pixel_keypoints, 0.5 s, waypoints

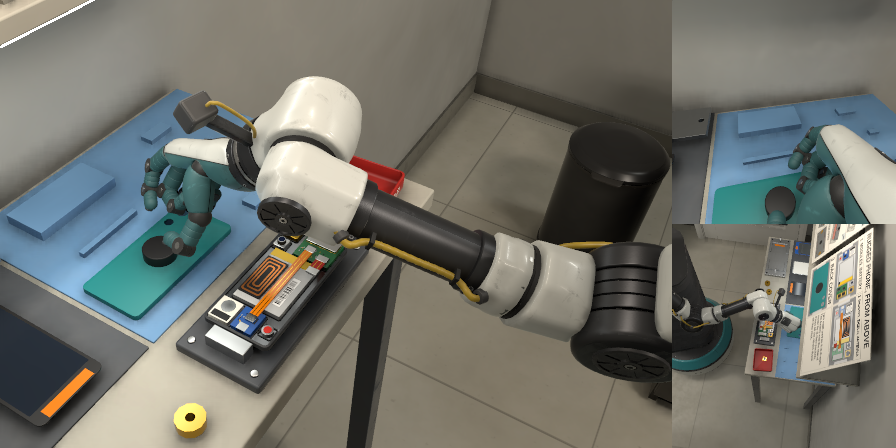R -184 5 718, -53 78 34, -50 -61 62, 28, tips 16 17 107, 16 77 108, 6 43 74, -10 40 66, -21 39 59. Base. Camera 548, 5 -73 -68

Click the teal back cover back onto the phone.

R376407537331566532313519534t500500500i500500500m500500500r500501499l500500499 B500500500
